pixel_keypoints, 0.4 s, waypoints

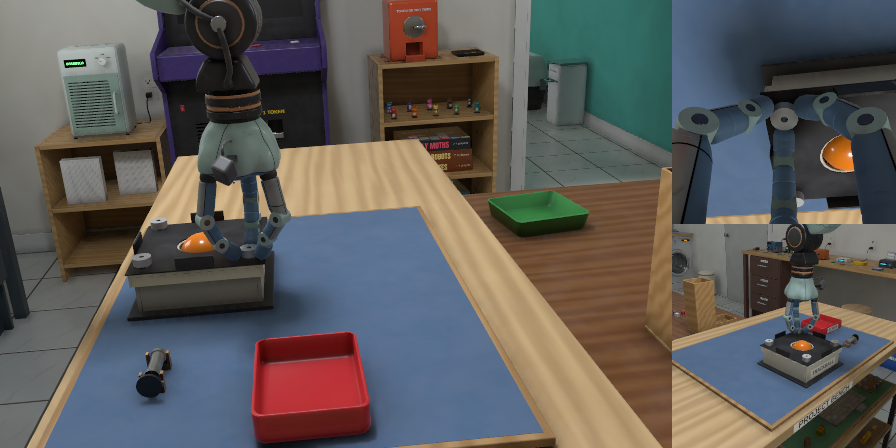R -101 24 824, 6 94 35, -85 -14 51, 20, tips 0 -18 147, 16 8 146, -15 9 147. Base. Camera 388, -6 -94 -35

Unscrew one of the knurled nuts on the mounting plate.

R402379499414540486411519513t500498500i502502500m497502500 B500500500
